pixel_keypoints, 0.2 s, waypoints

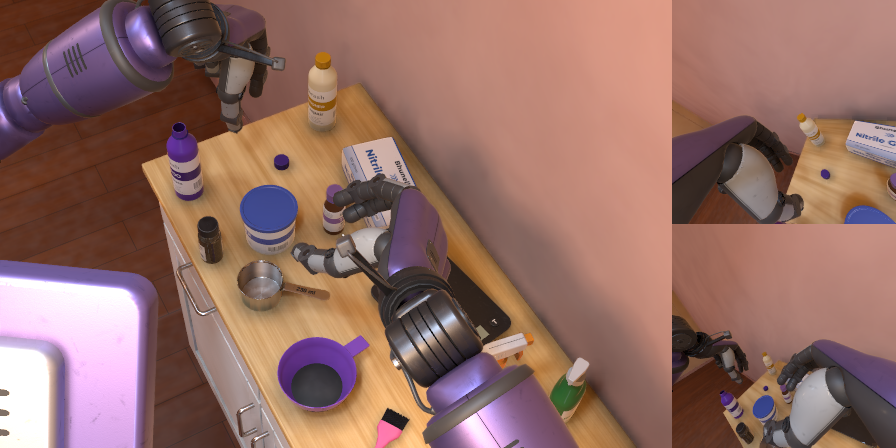R -8 6 1331, -66 -2 75, 60 -62 50, 78, tips 27 28 217, 41 132 219, 11 133 218, -17 70 114, -37 69 102. L -163 -216 1621, -3 61 79, -19 78 -60, 61, tips 26 -32 218, 41 -120 220, 11 -120 219, -17 -70 116, -37 -68 104. Camera 1388, 2 -59 -81

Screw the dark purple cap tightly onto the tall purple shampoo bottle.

R547511537461521522501453523t499498500i501505500m500504501r500500503l500499501 L427253521428348524432306518t500488500i500502500m500502500r500500499l501500500
